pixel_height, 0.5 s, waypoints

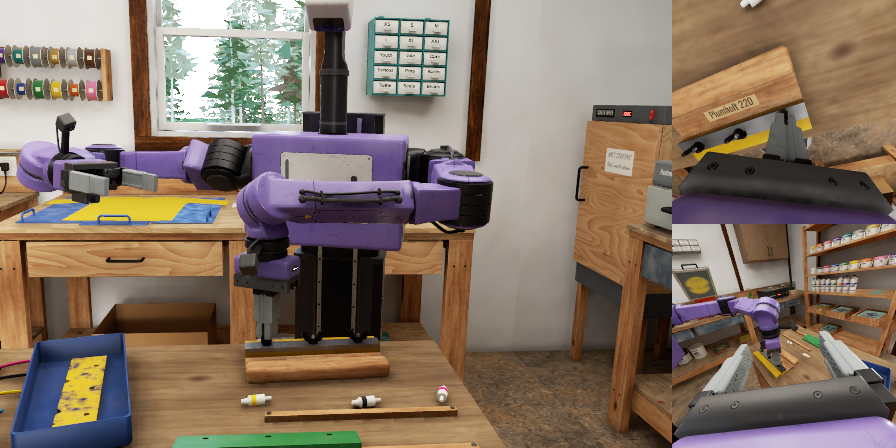R -340 139 976, 88 7 -47, -47 -5 -88, 94. L -103 361 912, 0 100 0, -93 0 37, 3. Camera 413, 0 20 98, 100 -2 0

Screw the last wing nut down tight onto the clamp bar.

R125184274500500500500 L266336040500552500497
